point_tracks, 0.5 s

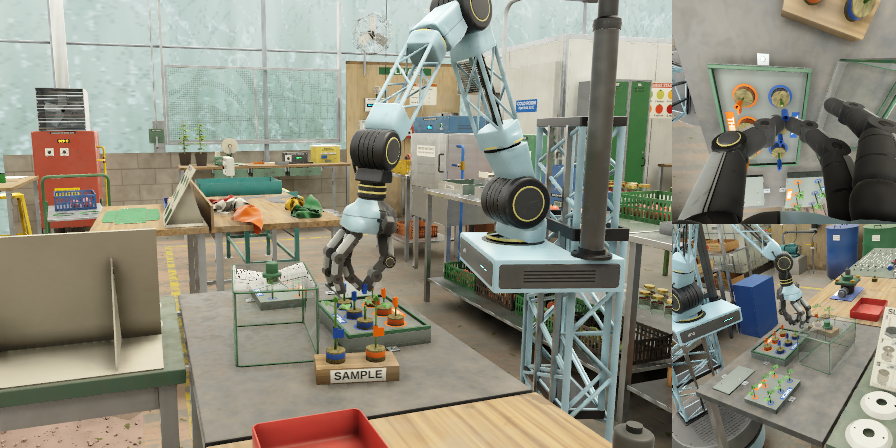R 59 120 1232, -8 99 14, -95 -3 -31, 0, tips 0 -11 176, 30 61 178, 0 10 177, -30 61 178. Base. Camera 451, -1 -99 -16
0: (368.0, 223.6, 1.215)
1: (367.3, 279.4, 1.235)
2: (358.5, 279.3, 1.229)
3: (0.000, -0.011, 0.176)
4: (0.030, 0.061, 0.178)
5: (0.000, 0.010, 0.177)
6: (-0.030, 0.061, 0.178)
base: (0.000, 0.000, 0.000)

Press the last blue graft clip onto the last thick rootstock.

0: (368.7, 225.5, 1.217)
1: (367.6, 281.3, 1.236)
2: (358.9, 281.2, 1.230)
3: (0.000, 0.001, 0.171)
5: (0.000, -0.005, 0.170)
